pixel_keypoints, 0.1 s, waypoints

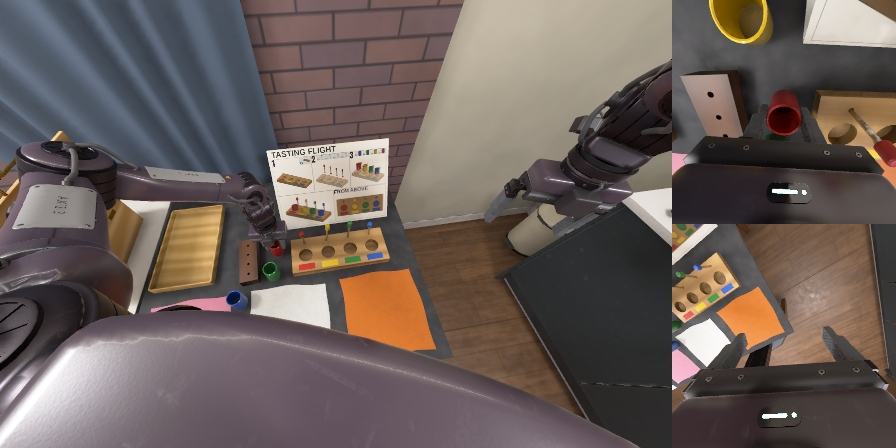R 352 -5 418, 0 55 83, 97 21 -14, 110. L -215 76 793, 0 55 84, 99 -9 6, 44. Base. Camera 752, 0 -55 -84

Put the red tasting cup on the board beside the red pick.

R745424500 L428498473445525476430527477 B500500500
